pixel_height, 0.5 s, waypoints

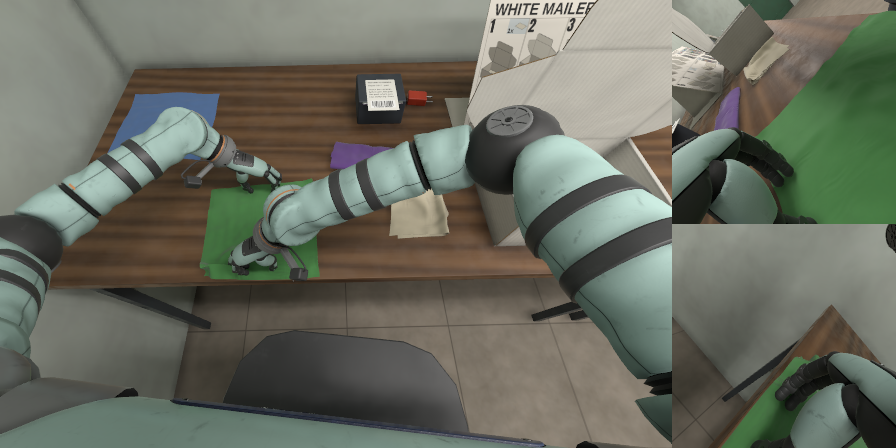R -162 550 193, 1 100 0, -100 1 -9, 40, tips 13 14 104, 17 66 105, 3 66 105. L -179 551 388, 0 100 0, -100 0 -9, 40, tips 12 -13 105, 18 -66 106, 3 -66 105. Base. Head 6 54. Camera 565, -1 88 47, 100 1 0

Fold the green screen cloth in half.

R258268011500500500501t500500500i500500500m500500500 L261188011500500500501t500500500m500500500 B500500500
